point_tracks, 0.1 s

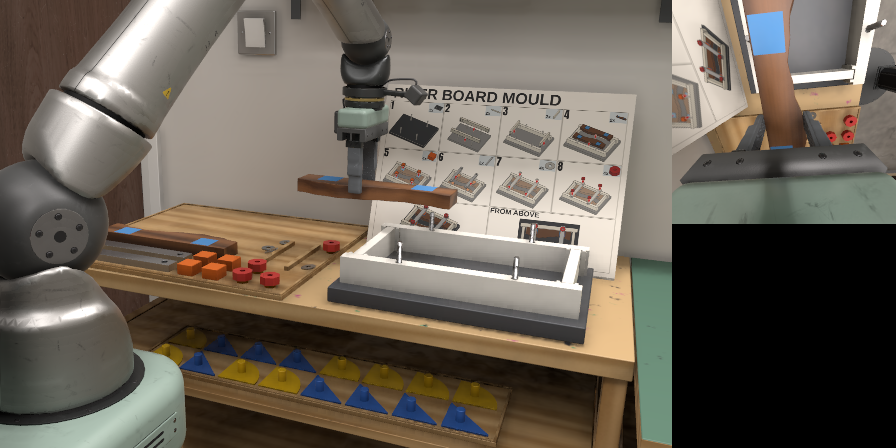R 42 -68 1108, -2 96 27, -38 24 -89, 53. Base. Camera 375, 2 -96 -27
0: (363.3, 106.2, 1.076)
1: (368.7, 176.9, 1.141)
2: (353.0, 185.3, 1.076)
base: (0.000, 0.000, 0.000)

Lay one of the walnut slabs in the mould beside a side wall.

0: (400.2, 107.3, 1.050)
1: (403.0, 180.1, 1.111)
2: (390.9, 187.7, 1.054)
